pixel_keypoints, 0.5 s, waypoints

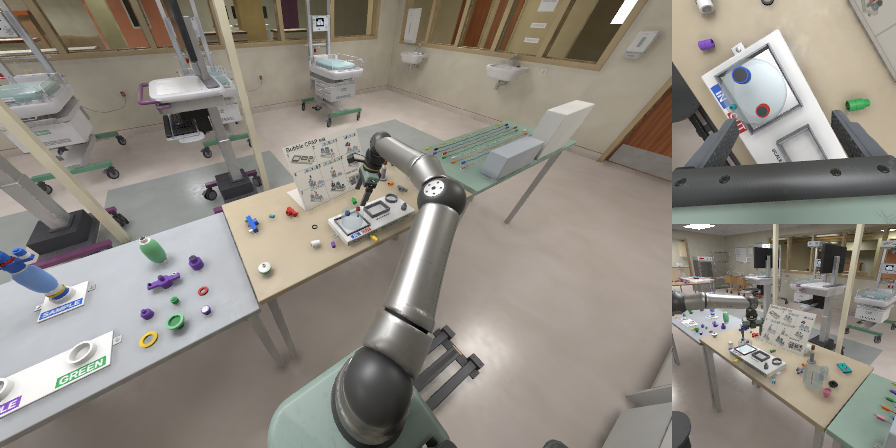R 101 -121 920, -25 71 66, -12 -70 70, 100. Base. Camera 705, 0 -72 -69

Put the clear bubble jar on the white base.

R533417502526468501522442502 B500499500
